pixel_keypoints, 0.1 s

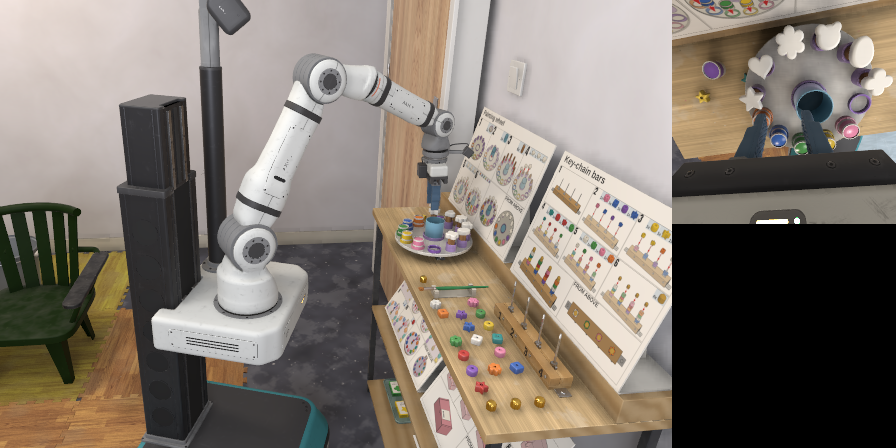R 268 -60 1473, 2 91 41, 6 41 -91, 40. Base. Camera 655, 2 -91 -41

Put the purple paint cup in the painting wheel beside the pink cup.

R601397534598451533603462534 B500500500
